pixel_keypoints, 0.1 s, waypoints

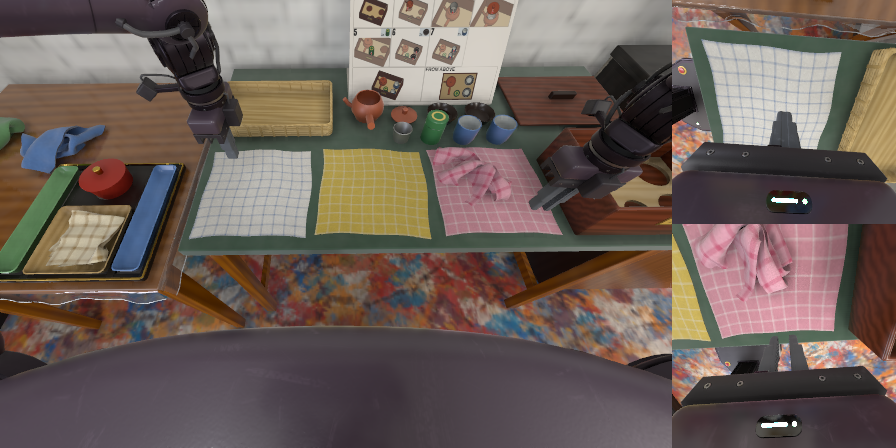R 392 -40 505, -9 49 87, 100 6 7, 14. L -218 -151 557, 0 50 87, 1 -87 50, 0. Base. Head 0 60. Camera 1249, 0 -50 -87

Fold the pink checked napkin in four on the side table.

R760399505687463504717468505 L372314500397384503394398497 B500500500 E503499
